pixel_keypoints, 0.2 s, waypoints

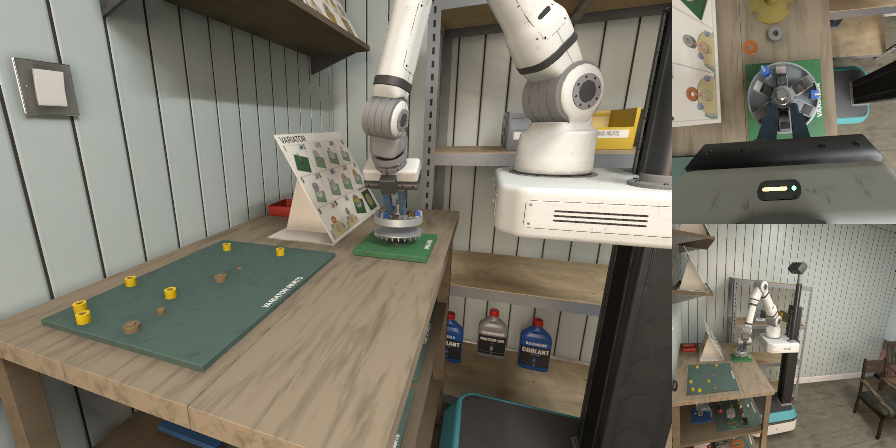R 135 -36 798, 21 71 68, 93 7 -36, 17. Base. Camera 1117, -2 -97 -26

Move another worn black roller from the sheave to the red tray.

R553413501551476501567478501
